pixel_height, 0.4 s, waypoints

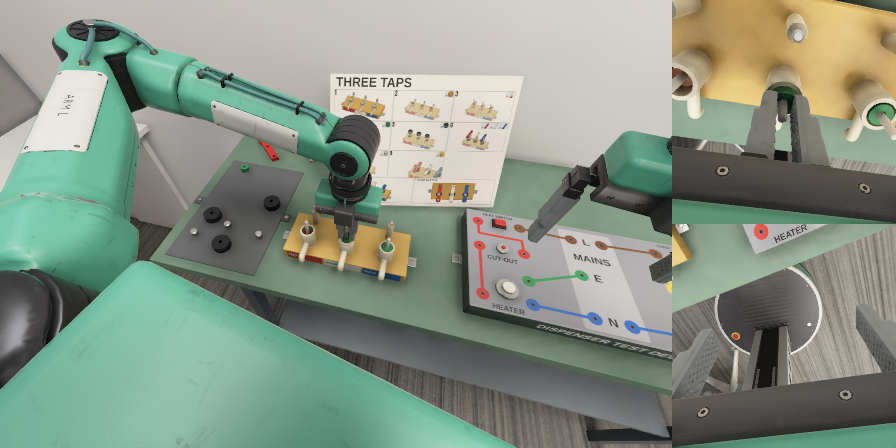R 286 259 167, 0 100 0, 90 0 -43, 110. L 22 461 336, -1 100 0, 97 0 -25, 12. Base. Head 25 52. Camera 547, 0 79 61, 100 0 0

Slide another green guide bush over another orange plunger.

R598248288 L345237067500500500499 B500500500
